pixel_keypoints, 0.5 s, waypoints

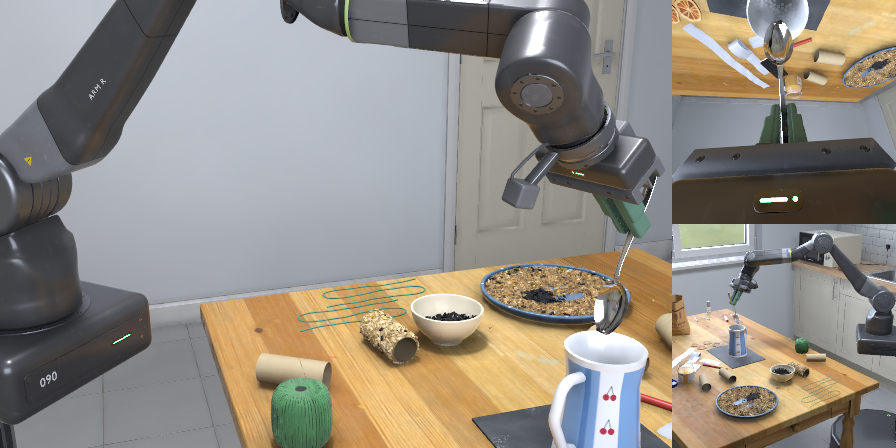R 314 -2 803, 57 62 54, -52 -23 82, 9. Camera 534, -2 -96 -29

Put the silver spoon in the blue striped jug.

R736501528788604531773596522
